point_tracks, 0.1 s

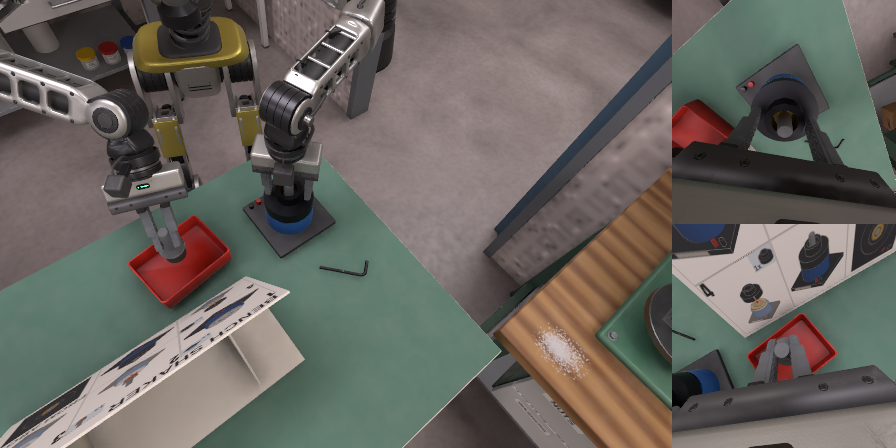R -279 28 664, 13 87 47, -93 27 -24, 17. L -89 -64 751, -9 48 87, 99 14 2, 63. Camera 741, 9 -48 -87
0: (140.2, 172.0, 0.607)
1: (177.5, 236.7, 0.668)
2: (154.4, 242.8, 0.659)
10: (286.2, 147.6, 0.647)
11: (309.2, 192.1, 0.752)
12: (265.2, 185.7, 0.750)

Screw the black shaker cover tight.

0: (140.4, 171.9, 0.607)
1: (172.5, 237.9, 0.666)
2: (160.0, 241.3, 0.662)
10: (286.2, 147.7, 0.648)
11: (309.4, 191.5, 0.754)
12: (265.3, 186.0, 0.751)
